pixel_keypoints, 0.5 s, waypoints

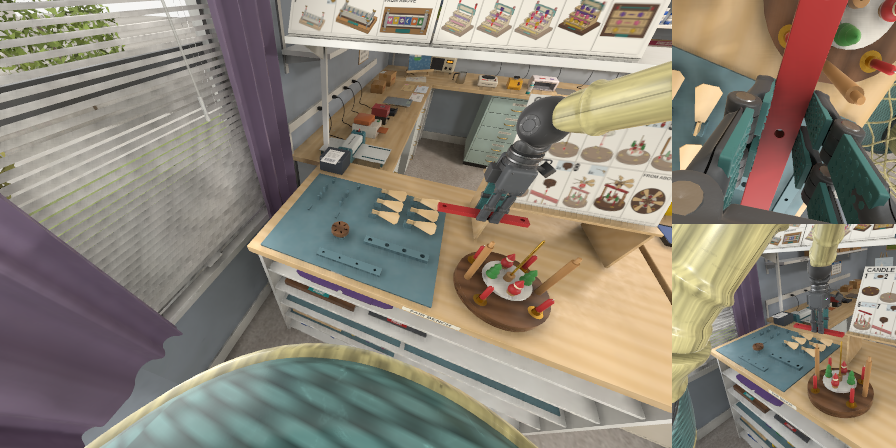R 395 -33 611, 1 69 72, -28 70 -66, 25. Camera 660, 0 -69 -72

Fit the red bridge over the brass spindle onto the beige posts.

R761430349717488367722503377
